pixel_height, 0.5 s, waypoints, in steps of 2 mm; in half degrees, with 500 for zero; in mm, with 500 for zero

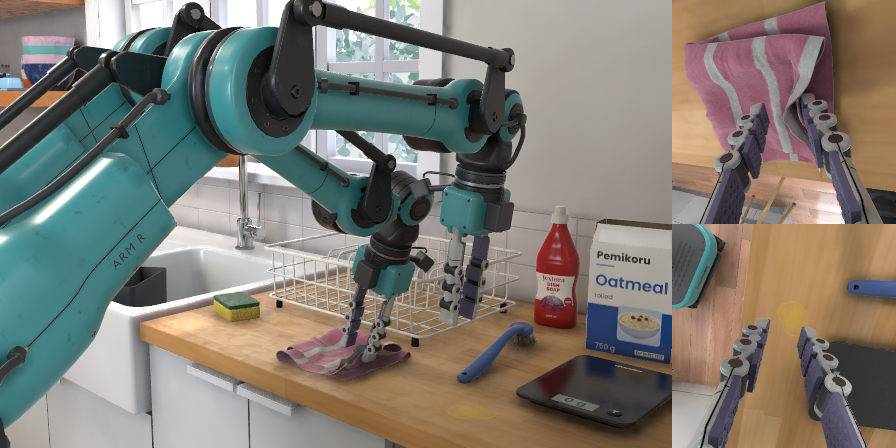R 163 281 987, -10 99 10, 71 0 70, 30. L 39 395 1180, -24 94 24, 68 34 -65, 33. Camera 1350, 0 17 99, 100 0 0

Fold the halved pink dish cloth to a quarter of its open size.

R459305534 L351298515483500483500
